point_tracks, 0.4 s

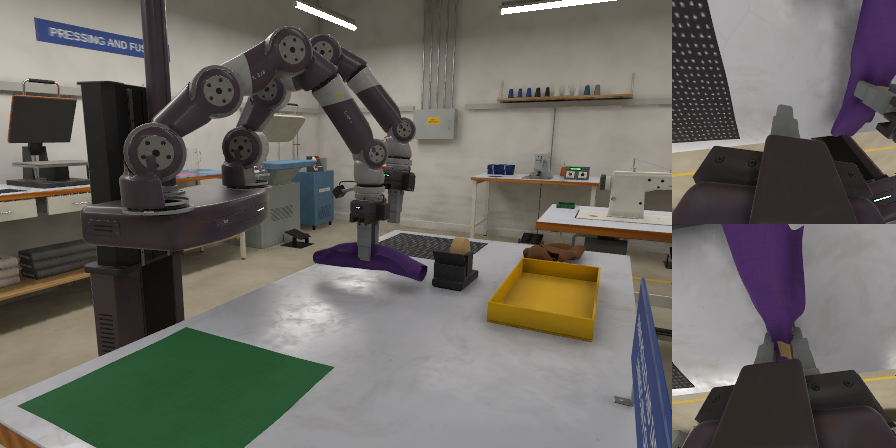R 73 63 1072, -1 98 18, -49 15 -86, 25. L 150 -15 1210, -8 99 6, -66 0 -76, 0. Base. Camera 1195, 0 -98 -19
0: (368.0, 198.7, 1.050)
1: (370.9, 248.7, 1.091)
2: (362.4, 252.7, 1.052)
10: (396.8, 170.9, 1.203)
11: (390.6, 217.2, 1.203)
12: (394.9, 217.3, 1.218)
base: (0.000, 0.000, 0.000)

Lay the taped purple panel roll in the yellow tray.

0: (368.2, 190.8, 1.046)
1: (370.8, 241.4, 1.086)
2: (362.8, 244.8, 1.050)
10: (396.8, 170.9, 1.203)
11: (390.6, 217.2, 1.203)
12: (395.0, 217.3, 1.218)
